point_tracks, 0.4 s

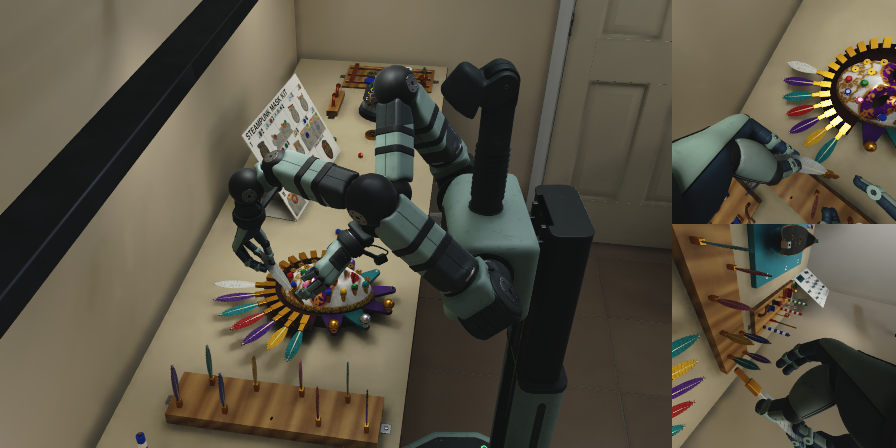R -63 128 1527, -73 40 55, -28 56 -78, 44, tips 13 11 105, 20 67 106, 5 68 105, -9 33 56. L -144 79 1528, 56 75 36, 76 -29 -58, 0, tips 12 -32 104, 17 -41 105, 3 -45 105, -10 -38 102. Base. Camera 1249, -1 -81 -59
0: (347.2, 262.6, 1.461)
1: (309.6, 274.3, 1.552)
2: (300.2, 293.5, 1.502)
3: (0.013, 0.011, 0.105)
4: (0.020, 0.067, 0.106)
5: (0.005, 0.068, 0.105)
6: (-0.009, 0.033, 0.056)
10: (232.0, 217.8, 1.485)
11: (270.1, 259.5, 1.522)
12: (263.4, 262.0, 1.533)
13: (0.012, -0.032, 0.104)
14: (0.017, -0.041, 0.105)
15: (0.003, -0.045, 0.105)
16: (-0.010, -0.038, 0.102)
base: (0.000, 0.000, 0.000)

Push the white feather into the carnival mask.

0: (339.8, 274.2, 1.455)
1: (305.3, 280.2, 1.552)
2: (294.9, 296.4, 1.517)
3: (0.013, 0.018, 0.105)
4: (0.020, 0.059, 0.106)
5: (0.005, 0.060, 0.105)
10: (231.9, 217.9, 1.485)
11: (270.1, 259.5, 1.522)
12: (263.3, 262.0, 1.534)
13: (0.015, -0.045, 0.100)
14: (0.017, -0.036, 0.103)
15: (0.003, -0.042, 0.103)
16: (-0.010, -0.039, 0.102)
